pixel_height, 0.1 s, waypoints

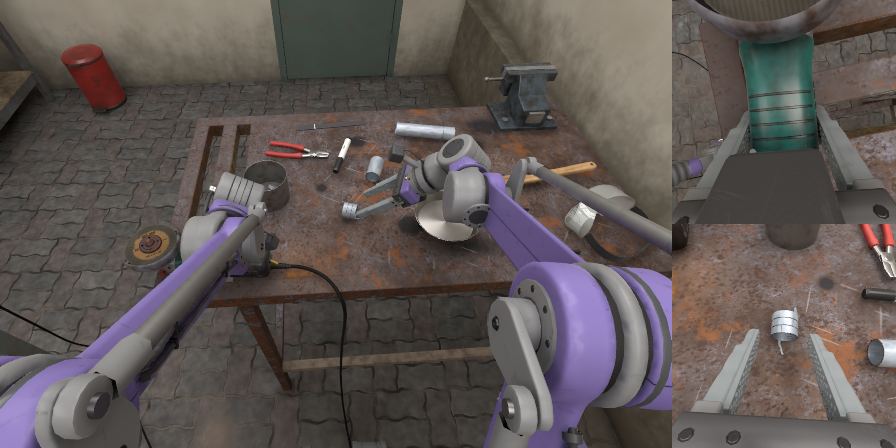R 67 605 506, -66 72 20, 29 0 96, 52. L -255 649 376, -41 91 2, 6 0 100, 60. Camera 665, 0 80 60, 100 0 0

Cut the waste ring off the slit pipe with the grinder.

R365202061500500501500 L214263016500499499490
